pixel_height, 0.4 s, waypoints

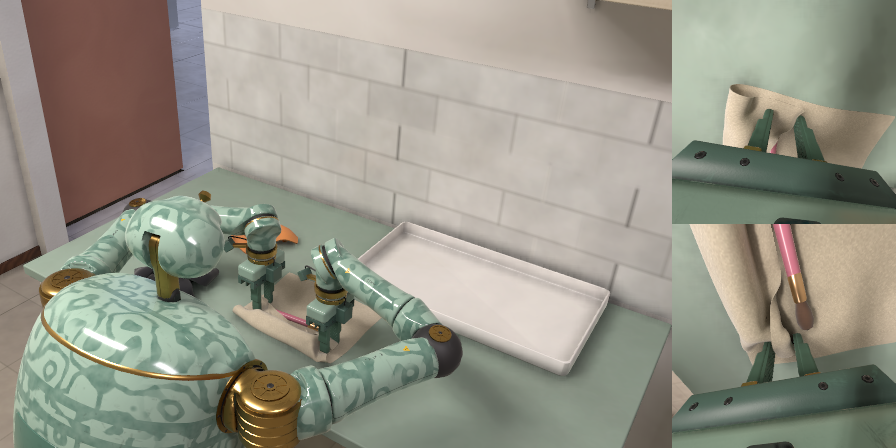R 10 956 1146, 0 100 -1, 57 1 82, 27. L -146 957 1288, -1 100 0, 57 1 82, 30. Base. Camera 972, 1 50 87, 100 -2 0

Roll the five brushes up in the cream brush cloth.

R329342014500500500495 L262300014500500500494 B500500500
